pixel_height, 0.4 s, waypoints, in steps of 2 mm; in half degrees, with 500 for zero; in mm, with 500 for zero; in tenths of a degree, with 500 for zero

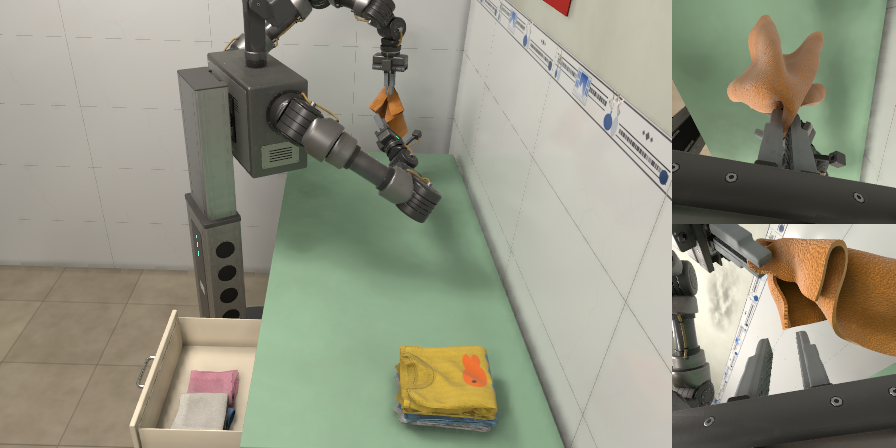R 174 748 1876, -33 -36 87, 59 64 49, 26. L 203 662 1930, 4 100 -5, 93 -6 -37, 5. Base. Camera 1838, 2 53 85, 100 -3 0

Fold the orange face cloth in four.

R376113551500500500500 L388090588500500500495 B500500500
